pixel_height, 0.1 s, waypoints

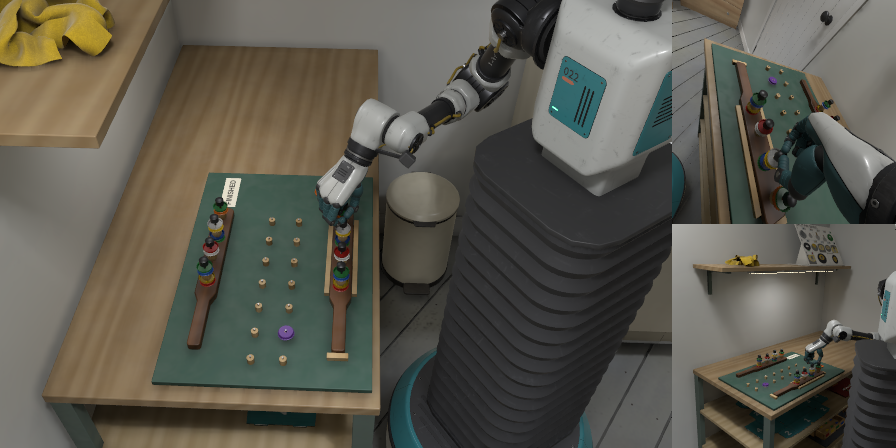R 16 956 954, -1 100 0, -70 -1 -71, 0, tips 17 35 106, 19 53 107, 6 43 74, -10 40 66, -21 39 59. Base. Camera 1048, 0 71 70, 100 0 0

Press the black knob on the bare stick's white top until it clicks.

R342225077500500499501t501503499i500497499m500500498r500500498l500500498 B500500500
